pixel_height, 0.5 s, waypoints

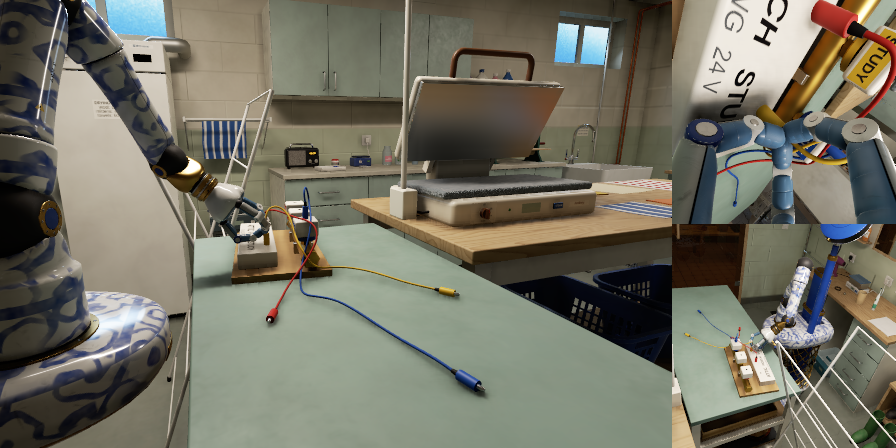R -160 215 854, 74 65 18, 63 -76 13, 1, tips 0 -7 130, 9 3 133, -8 3 133. Base. Camera 298, 0 23 97, 100 1 0

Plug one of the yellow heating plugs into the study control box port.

R265229086500500500499t500496502i501503498m499503498
